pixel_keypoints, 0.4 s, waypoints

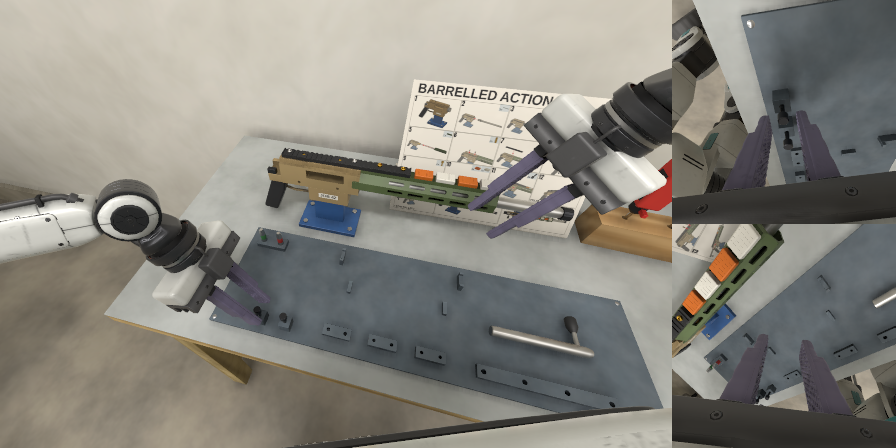R 229 -11 423, -35 49 80, 42 85 -33, 38. L -141 150 503, 41 65 64, 24 -75 61, 30. Base. Head -6 51. Camera 1345, 0 -63 -78

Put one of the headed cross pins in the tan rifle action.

R731410500638462502663514498 L374570498423616481418631517 B500500500
